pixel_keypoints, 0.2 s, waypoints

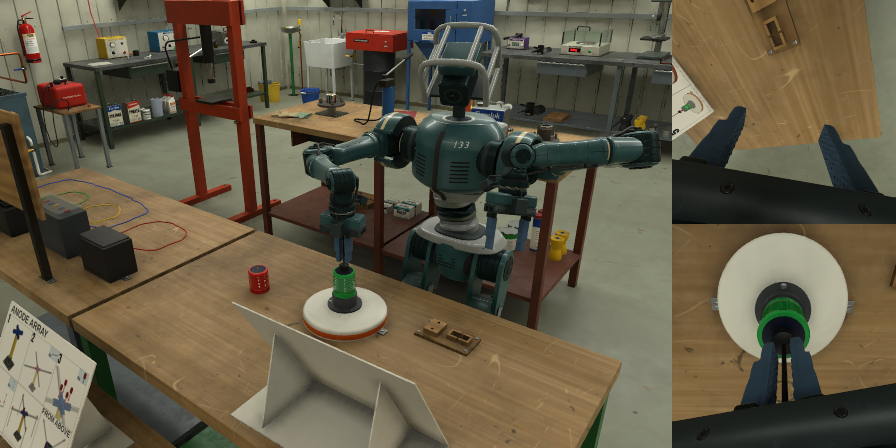R 20 86 1455, 3 91 40, 91 14 -39, 14. L 396 49 1310, -11 99 11, 95 7 30, 72. Base. Camera 1765, -3 -91 -41

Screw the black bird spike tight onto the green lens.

R505485500503547496510547504 L674454500 B500500500
